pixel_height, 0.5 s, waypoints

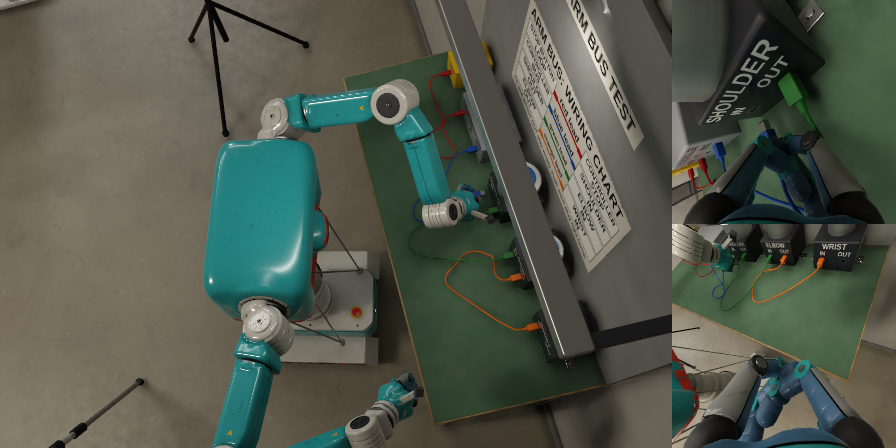R 0 1395 148, 45 67 59, -5 68 -73, 19, tips 0 9 110, -18 0 73, 0 41 123, 13 0 96. L 188 1548 628, 50 75 43, 39 25 -89, 10, tips 0 -8 112, -17 0 74, 0 -32 124, 13 0 96. Base. Camera 1577, -12 93 35, 99 12 0

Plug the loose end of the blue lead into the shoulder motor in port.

R413378182501500500484t500514482i500500506m500500500r501500502 L480199031503497496490t500486481i500500506m500509498r501500501 B500500500
